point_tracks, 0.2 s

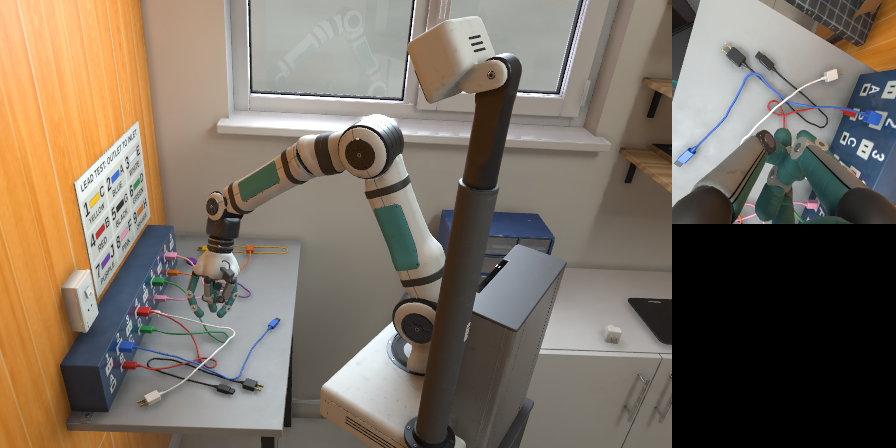R -291 207 1254, -16 98 13, -87 -20 45, 22, tips 0 24 110, -23 9 81, 14 19 147, 4 -8 128, -23 -7 146. Base. Camera 944, 5 -88 -48
0: (217.2, 261.8, 1.238)
1: (217.3, 314.1, 1.244)
2: (203.7, 309.2, 1.263)
3: (0.000, 0.024, 0.110)
4: (-0.023, 0.009, 0.081)
5: (0.014, 0.019, 0.147)
6: (0.004, -0.008, 0.128)
7: (-0.023, -0.007, 0.146)
base: (0.000, 0.000, 0.000)

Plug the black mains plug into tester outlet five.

0: (214.5, 270.6, 1.214)
1: (226.3, 322.1, 1.229)
2: (206.9, 320.3, 1.241)
3: (0.000, 0.028, 0.099)
4: (-0.020, 0.007, 0.094)
5: (0.014, 0.020, 0.147)
6: (0.009, -0.011, 0.121)
